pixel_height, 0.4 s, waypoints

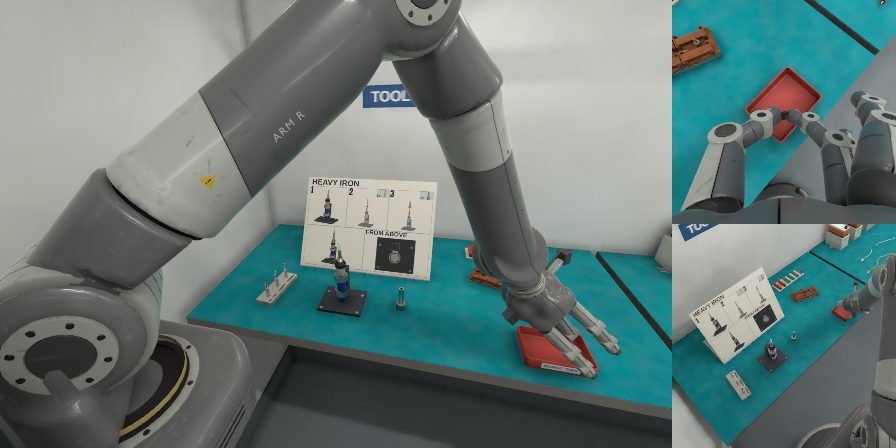R 411 488 504, 56 79 25, 40 0 -92, 3, tips 0 -14 175, 30 95 176, 0 12 177, -30 94 177. Base. Camera 590, -2 43 90, 100 5 0

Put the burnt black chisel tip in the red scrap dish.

R553333067480487525497t500513495i500500500m500480491r500500500 B500500500
